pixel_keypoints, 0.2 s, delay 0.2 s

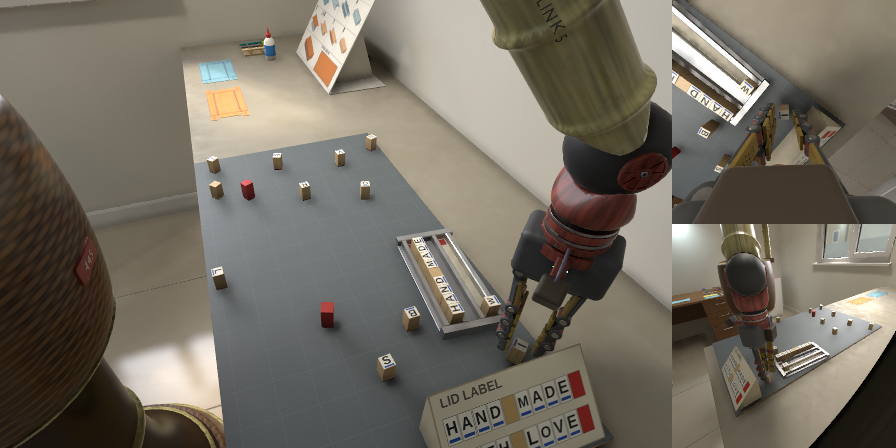R 245 145 528, 2 76 65, 84 35 -43, 28. Camera 522, -2 -76 -65

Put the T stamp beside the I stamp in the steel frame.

R714579511671662503698681514
